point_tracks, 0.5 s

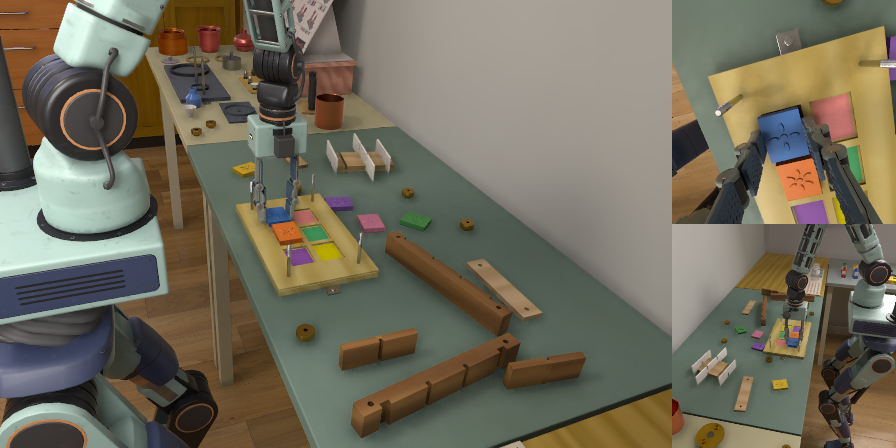R -115 -29 1053, -7 86 51, 92 -14 36, 42. Base. Camera 564, 6 -86 -51
0: (276.1, 150.0, 0.992)
1: (259.6, 209.9, 1.042)
2: (290.6, 205.7, 1.064)
base: (0.000, 0.000, 0.000)

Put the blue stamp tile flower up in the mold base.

0: (275.9, 152.6, 0.994)
1: (261.8, 212.0, 1.046)
2: (288.0, 208.4, 1.065)
